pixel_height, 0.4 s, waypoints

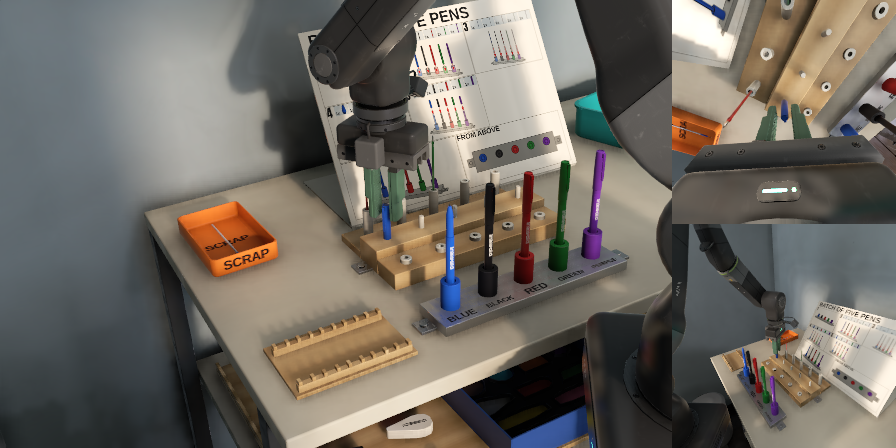R 33 470 915, 0 100 -1, 86 -1 -51, 20. Camera 550, -3 47 88, 100 7 0

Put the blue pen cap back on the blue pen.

R385211076501500501500
